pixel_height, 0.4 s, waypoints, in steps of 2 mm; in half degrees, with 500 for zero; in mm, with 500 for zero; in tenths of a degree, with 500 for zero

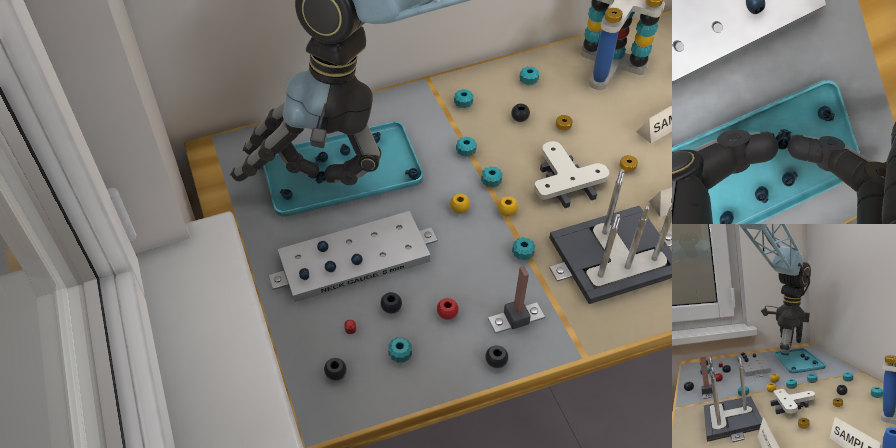R -90 902 803, -17 98 -13, -97 -14 21, 8, tips 0 -18 158, 30 111 168, 0 14 160, -30 110 167. Base. Camera 1715, -6 78 62, 100 8 0

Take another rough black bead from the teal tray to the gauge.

R364191414539519484496t500502499i500504497m500498499r500500500 B500500500
